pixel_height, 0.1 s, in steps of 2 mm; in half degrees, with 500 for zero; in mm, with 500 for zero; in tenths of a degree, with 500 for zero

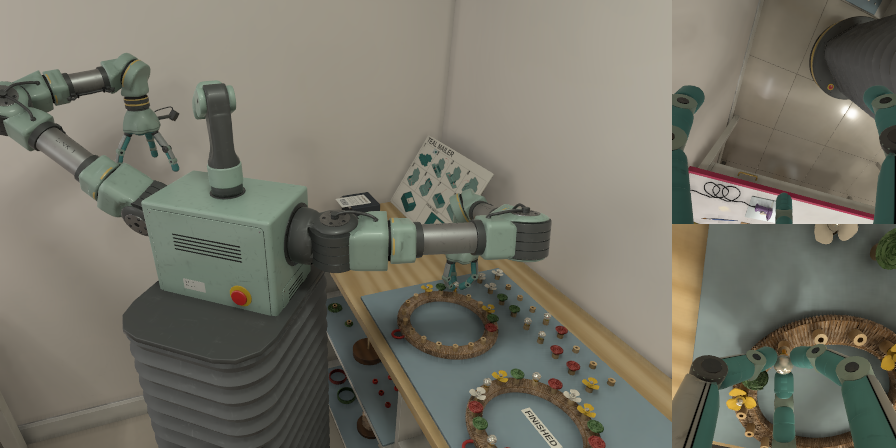R 324 768 1069, 0 100 0, 13 0 -99, 14, tips 0 -16 146, 13 7 146, -12 7 146. L -508 460 1203, 0 100 0, 94 0 -34, 142, tips 0 82 147, 71 -41 147, -71 -41 147. Base. Camera 1657, 0 48 88, 100 1 0

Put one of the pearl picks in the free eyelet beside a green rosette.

R455283444500500500486t500505498i495497497m505497497 L149162599500500500500 B500500500
